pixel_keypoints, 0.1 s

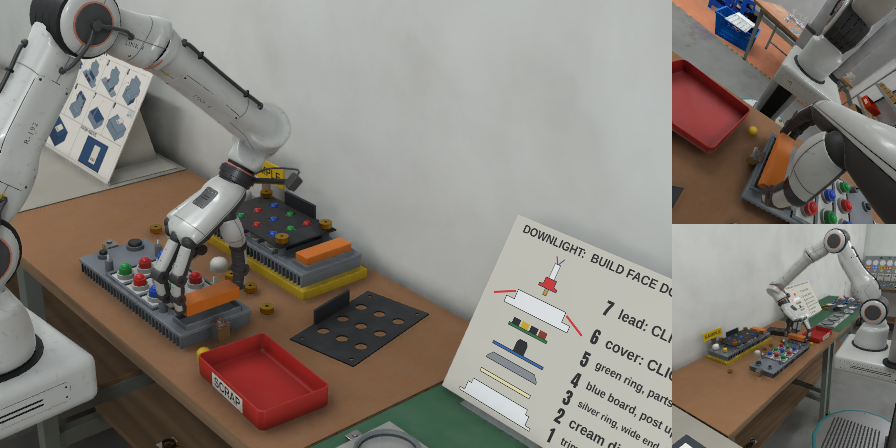R -222 115 1748, -1 91 41, -78 25 -58, 104, tips 21 4 177, 33 129 178, 9 129 178, -14 61 79, -31 59 72. Base. Camera 909, 1 -91 -41

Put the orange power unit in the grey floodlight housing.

R369507501398587499345614504t501523500i499487501m500489499r500500500l501500501 B500500500
